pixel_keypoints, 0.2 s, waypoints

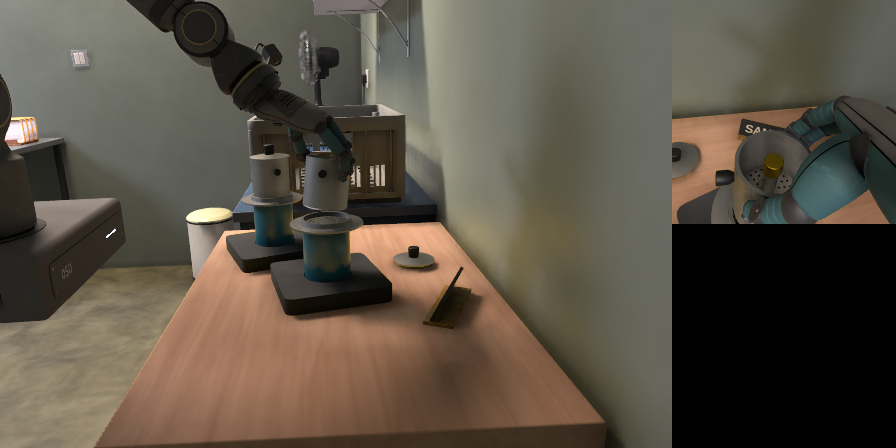R -12 -75 684, 32 75 58, 74 19 -65, 52, tips 13 8 104, 17 72 105, 3 72 105. Base. Camera 282, -3 -96 -27

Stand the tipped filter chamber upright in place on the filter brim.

R440306490472415491502420502t501519498i499487499m501493499 B500500500
